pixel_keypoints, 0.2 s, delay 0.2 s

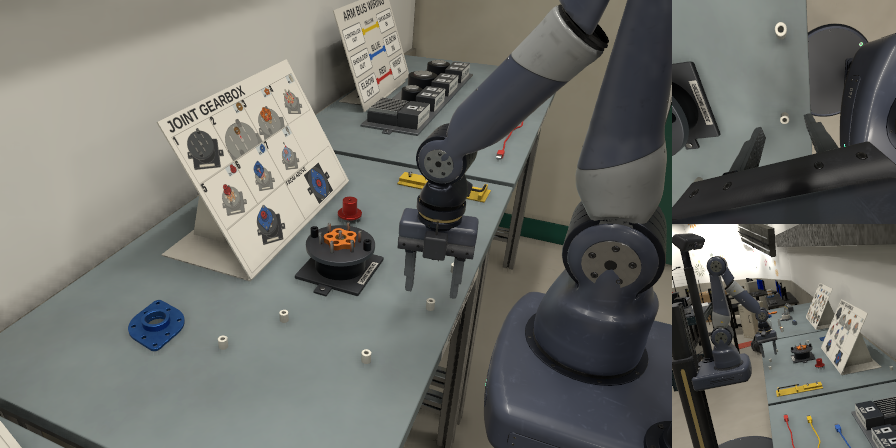R 150 96 895, -1 86 51, 97 14 -22, 58. Base. Camera 584, 0 -86 -51

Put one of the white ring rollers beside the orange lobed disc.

R601509515579602510608609518 B500500500
